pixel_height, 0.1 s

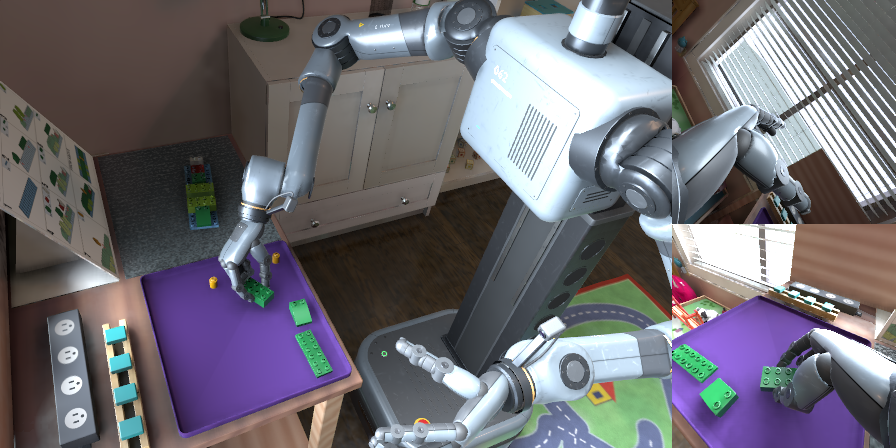R -71 815 640, 38 87 -30, -77 12 -63, 11, tips 14 28 123, 25 67 124, 6 44 65, -13 41 58. L 129 553 296, -96 -2 27, 27 -8 96, 96, tips 17 13 122, 29 -106 123, 6 -107 125, -18 -107 121. Base. Camera 849, 7 70 71, 99 -10 0

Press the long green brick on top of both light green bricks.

R251271059500506500489t508528490i497471488m500501499r500501499 L396390296 B500500500
